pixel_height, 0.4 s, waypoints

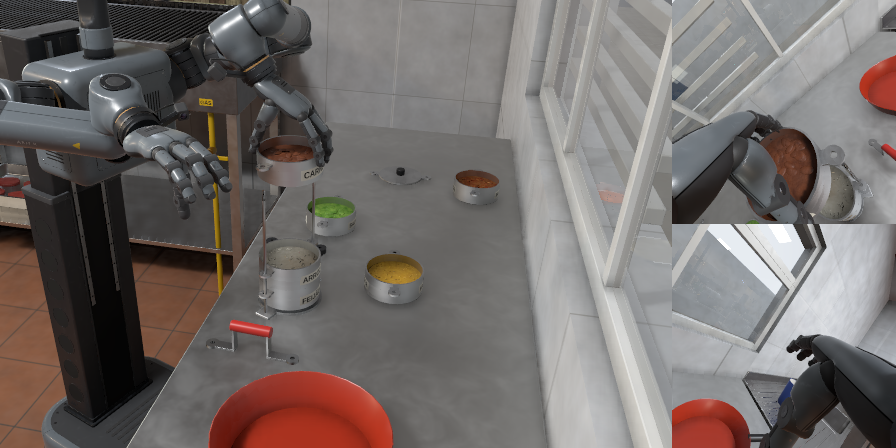R -170 407 799, 43 80 -41, 45 -59 -67, 96, tips 17 -27 115, 31 120 115, 6 121 116, -19 121 112. L -72 451 1096, -3 100 1, -97 -3 25, 96, tips 17 15 121, 30 -112 120, 6 -115 121, -18 -109 121. Base. Camera 764, 2 47 88, 100 -3 0

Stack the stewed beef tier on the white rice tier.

R200202358500500500500t501500499i500500499m500500500r500500500 L286170279499500500500t498469503i499524506m500518502r501514503 B500500500
